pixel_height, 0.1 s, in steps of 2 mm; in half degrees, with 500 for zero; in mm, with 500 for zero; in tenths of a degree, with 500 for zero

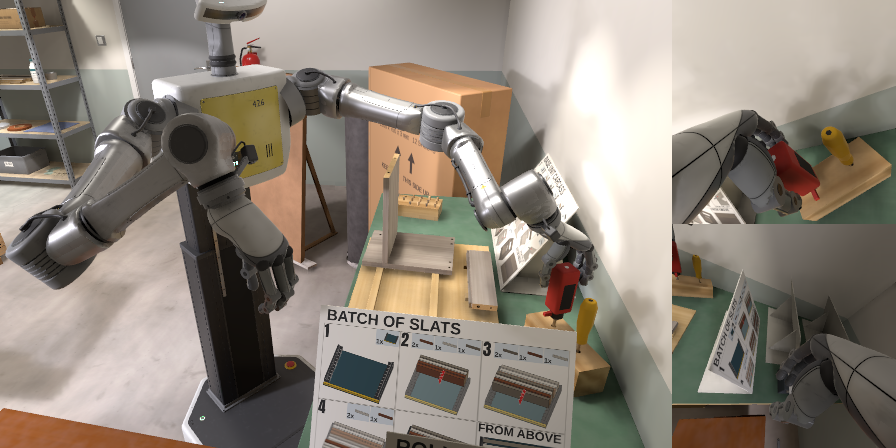R -118 404 588, -10 98 14, 77 17 -62, 32, tips 15 26 135, 25 75 135, 6 75 136, -11 75 132. L 468 580 850, 0 100 0, -98 0 -19, 68, tips 12 -9 134, 25 -92 135, 6 -93 135, -11 -93 131. Base. Camera 1509, -1 45 89, 100 3 0

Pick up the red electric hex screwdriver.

R264288552500500500501t500500500i500501500m501500500r500500500 L562286456500500500501t500500500i500500500r500500500 B500500500
